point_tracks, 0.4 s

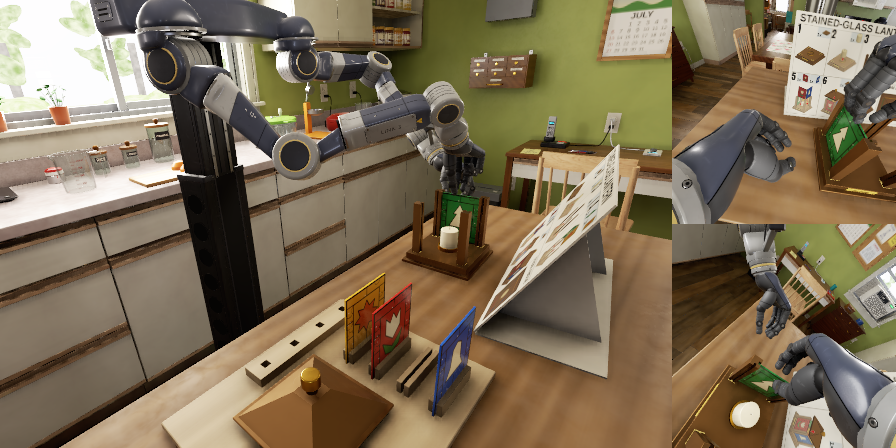R 291 -87 888, 11 91 39, 64 -37 68, 15, tips 15 33 124, 25 63 125, 7 63 125, -10 40 63, -20 36 59. L 331 -76 1025, -16 94 -32, -96 -7 27, 16, tips 15 -31 124, 21 -62 126, 4 -62 125, -12 -63 122, -28 -65 109. Base. Camera 439, -5 -92 -39
0: (457.2, 136.2, 0.841)
1: (453.1, 188.7, 0.876)
2: (459.2, 184.4, 0.900)
3: (0.015, 0.033, 0.124)
4: (0.025, 0.063, 0.125)
5: (0.007, 0.063, 0.125)
6: (-0.010, 0.040, 0.063)
7: (-0.020, 0.036, 0.059)
10: (456.9, 157.4, 1.062)
11: (447.7, 195.2, 1.030)
12: (461.3, 195.9, 1.020)
13: (0.015, -0.031, 0.124)
14: (0.021, -0.062, 0.126)
15: (0.004, -0.062, 0.125)
16: (-0.012, -0.063, 0.122)
17: (-0.028, -0.065, 0.109)
base: (0.000, 0.000, 0.000)

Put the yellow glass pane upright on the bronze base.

0: (447.5, 130.2, 0.783)
1: (439.8, 187.0, 0.819)
2: (451.7, 181.9, 0.843)
3: (0.015, 0.027, 0.124)
4: (0.024, 0.066, 0.125)
5: (0.007, 0.067, 0.125)
6: (-0.010, 0.040, 0.066)
7: (-0.020, 0.038, 0.060)
10: (456.8, 157.3, 1.062)
11: (447.6, 195.2, 1.029)
12: (461.1, 195.8, 1.019)
